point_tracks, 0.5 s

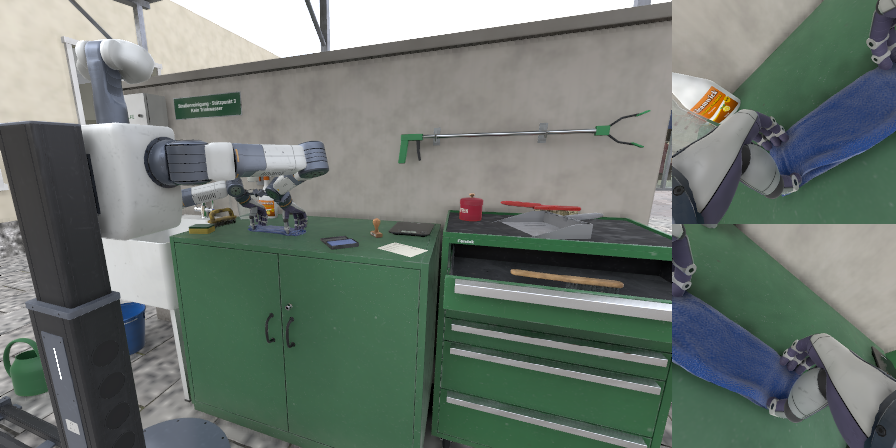R -188 24 1381, 3 97 25, 48 -23 85, 50, tips 15 15 124, 21 80 125, 4 79 125, -12 80 122, -27 82 109. L -358 7 1468, 3 97 24, -48 23 -85, 49, tips 15 -15 124, 21 -79 126, 4 -80 125, -13 -80 121, -27 -82 110. Base. Camera 340, -2 -98 -22
0: (290.1, 201.3, 1.351)
1: (287.0, 230.4, 1.351)
2: (296.5, 226.5, 1.411)
3: (0.015, 0.015, 0.124)
4: (0.021, 0.080, 0.125)
5: (0.004, 0.079, 0.125)
6: (-0.012, 0.080, 0.122)
7: (-0.027, 0.082, 0.109)
10: (255.5, 199.0, 1.439)
11: (252.7, 226.2, 1.439)
12: (263.0, 222.8, 1.498)
13: (0.015, -0.015, 0.124)
14: (0.021, -0.079, 0.126)
15: (0.004, -0.080, 0.125)
16: (-0.013, -0.080, 0.121)
17: (-0.027, -0.082, 0.110)
base: (0.000, 0.000, 0.000)

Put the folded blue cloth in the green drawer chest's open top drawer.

0: (290.2, 202.4, 1.353)
1: (288.2, 231.0, 1.359)
2: (295.5, 228.0, 1.405)
3: (0.015, 0.021, 0.124)
4: (0.021, 0.070, 0.125)
5: (0.004, 0.070, 0.125)
6: (-0.012, 0.070, 0.122)
7: (-0.028, 0.070, 0.109)
10: (255.7, 199.8, 1.441)
11: (254.0, 226.6, 1.447)
12: (261.9, 224.0, 1.492)
13: (0.015, -0.021, 0.124)
14: (0.021, -0.069, 0.126)
15: (0.004, -0.070, 0.125)
16: (-0.013, -0.070, 0.122)
17: (-0.027, -0.076, 0.110)
